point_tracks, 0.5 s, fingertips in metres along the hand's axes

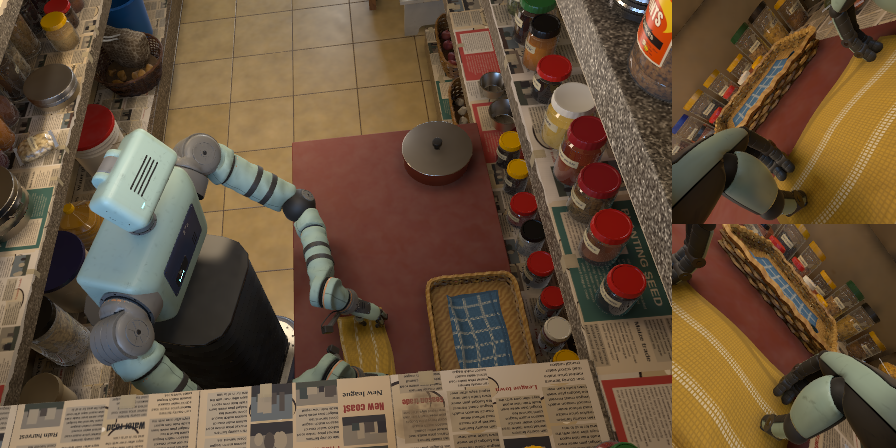R 105 410 1451, 11 55 83, 99 -10 -7, 22, tips 13 22 105, 18 57 106, 4 57 105. L 92 262 1543, 12 49 86, -99 1 13, 22, tips 13 -22 105, 18 -56 106, 4 -57 106. Base. Camera 2270, -11 -52 -85
0: (374.5, 372.5, 1.351)
1: (368.8, 389.3, 1.453)
2: (385.8, 388.0, 1.449)
3 thumb: (0.013, 0.022, 0.105)
4 index: (0.018, 0.057, 0.106)
5 middle: (0.004, 0.057, 0.105)
10: (366.7, 305.4, 1.440)
11: (362.0, 322.2, 1.546)
12: (377.8, 322.4, 1.540)
13 thumb: (0.013, -0.022, 0.105)
14 index: (0.018, -0.056, 0.106)
15 middle: (0.004, -0.057, 0.106)
base: (0.000, 0.000, 0.000)

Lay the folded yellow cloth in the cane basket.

0: (379.8, 371.1, 1.356)
1: (373.6, 388.0, 1.457)
2: (390.4, 386.2, 1.455)
10: (368.4, 304.1, 1.444)
11: (363.5, 321.0, 1.550)
12: (379.4, 320.7, 1.545)
